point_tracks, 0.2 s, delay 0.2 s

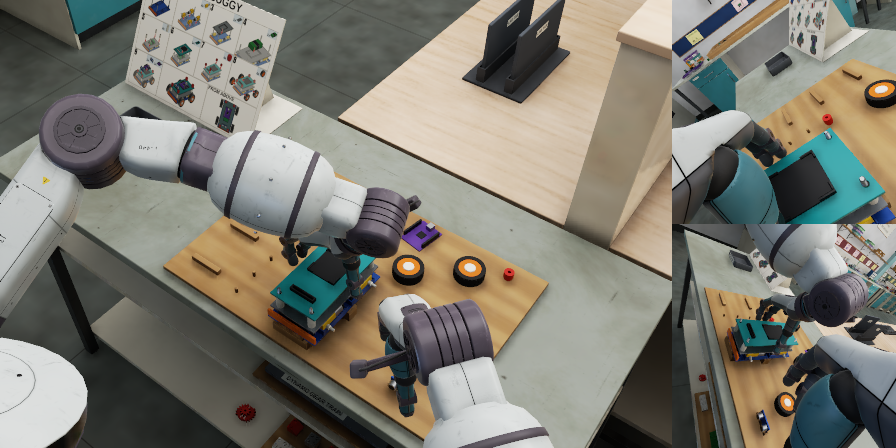R 90 201 1072, 1 69 72, -12 -72 68, 83, tips 21 -3 154, 29 120 155, 7 81 141. L -18 84 1349, -1 68 73, 79 46 -41, 113, tips 21 9 153, 34 -124 155, 9 -125 155. Base. Camera 1905, 0 -69 -72
0: (402.9, 314.1, 0.985)
1: (404.7, 396.7, 1.037)
2: (392.0, 335.3, 1.107)
3: (0.021, -0.003, 0.154)
4: (0.029, 0.120, 0.155)
5: (0.007, 0.081, 0.141)
10: (325.1, 224.5, 1.261)
11: (354.7, 288.5, 1.322)
12: (296.5, 252.6, 1.377)
13: (0.021, 0.009, 0.153)
14: (0.034, -0.124, 0.155)
15: (0.009, -0.125, 0.155)
base: (0.000, 0.000, 0.000)

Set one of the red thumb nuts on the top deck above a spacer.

0: (402.9, 314.0, 0.985)
1: (404.8, 397.4, 1.036)
2: (391.8, 334.5, 1.108)
3: (0.021, -0.013, 0.152)
4: (0.021, 0.130, 0.152)
5: (0.009, 0.054, 0.093)
10: (325.1, 224.5, 1.261)
11: (354.7, 288.5, 1.322)
12: (296.5, 252.5, 1.377)
